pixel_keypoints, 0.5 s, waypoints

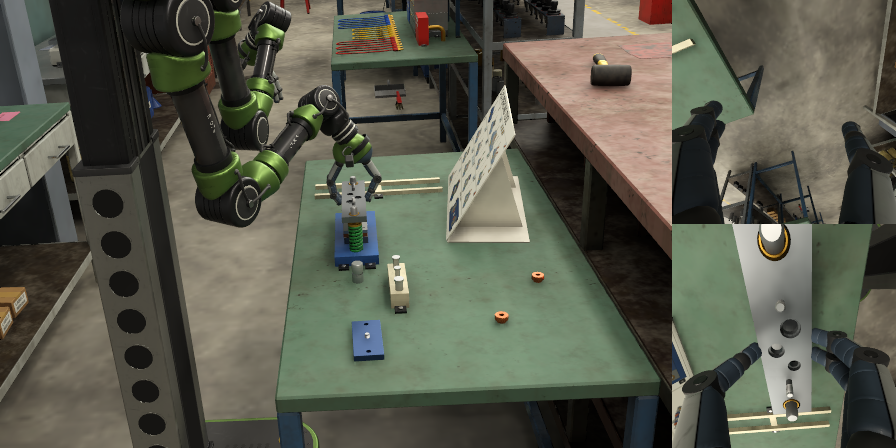R 43 -65 1836, 5 91 41, -100 4 3, 50, tips 0 -32 145, 12 35 147, -12 35 147. L -231 -377 2233, 0 84 55, -91 -22 34, 126, tips 0 75 145, 12 -74 147, -12 -74 147. Base. Camera 822, -6 -91 -41

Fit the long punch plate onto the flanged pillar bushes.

R515390502529462502505463502t500526492i500478495m500477494 L416243500397296500441309500 B500500500
